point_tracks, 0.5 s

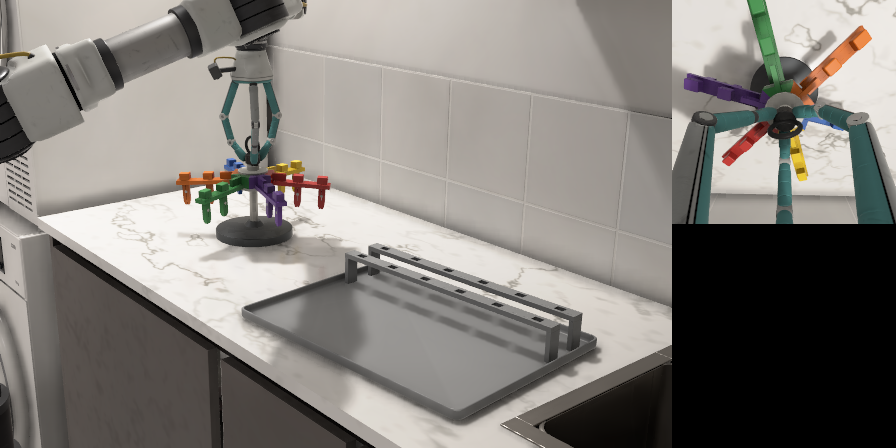R -158 -130 1781, -1 95 31, -18 -31 93, 21, tips 0 -16 198, 16 9 199, -14 9 199. Base. Camera 588, 0 -95 -31
0: (250.9, 92.6, 1.743)
1: (253.2, 157.7, 1.761)
2: (251.1, 152.5, 1.800)
3: (0.000, -0.016, 0.198)
4: (0.016, 0.009, 0.199)
5: (-0.014, 0.009, 0.199)
base: (0.000, 0.000, 0.000)

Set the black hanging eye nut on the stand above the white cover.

0: (250.6, 92.3, 1.743)
1: (249.8, 157.1, 1.763)
2: (253.5, 152.4, 1.799)
3: (0.000, 0.006, 0.190)
4: (-0.018, -0.006, 0.183)
5: (0.018, -0.011, 0.183)
